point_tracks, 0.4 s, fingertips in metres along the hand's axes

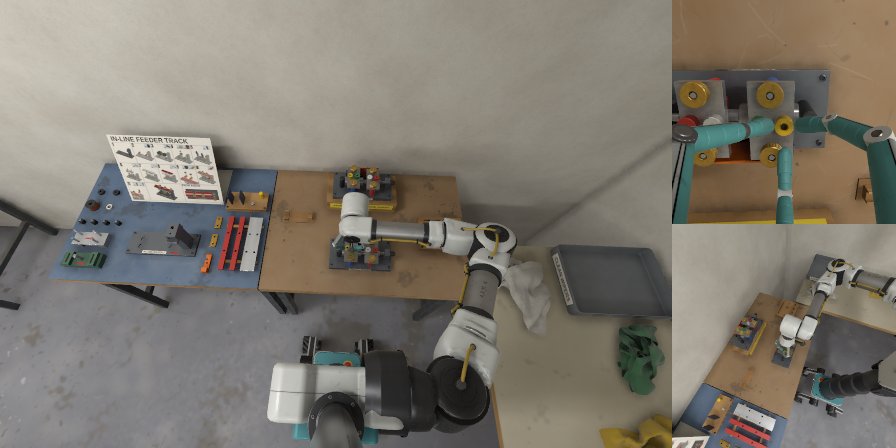R 45 81 1129, -4 44 90, -84 -50 21, 26, tips 0 -18 199, 16 9 200, -17 11 199. Base. Camera 1167, 0 -45 -89
0: (349.6, 231.3, 1.021)
1: (352.2, 247.6, 1.124)
2: (341.9, 241.3, 1.134)
3 thumb: (0.000, -0.018, 0.199)
4 index: (0.016, 0.009, 0.200)
5 middle: (-0.017, 0.011, 0.199)
base: (0.000, 0.000, 0.000)

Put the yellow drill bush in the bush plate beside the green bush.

0: (349.7, 230.4, 1.015)
1: (352.4, 247.0, 1.118)
2: (341.9, 240.6, 1.128)
3 thumb: (0.000, -0.019, 0.199)
4 index: (0.017, 0.010, 0.200)
5 middle: (-0.017, 0.010, 0.200)
